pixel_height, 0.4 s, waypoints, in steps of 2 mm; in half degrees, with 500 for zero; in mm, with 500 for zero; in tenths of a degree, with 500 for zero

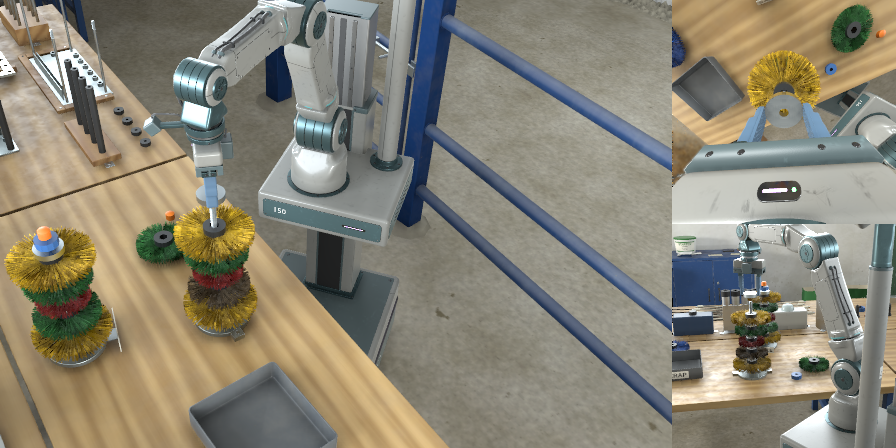R -192 802 1017, 1 100 1, -21 0 98, 52. Base. Camera 1944, 3 65 76, 100 -5 0

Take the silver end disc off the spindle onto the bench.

R171189577500501500490 B500500500
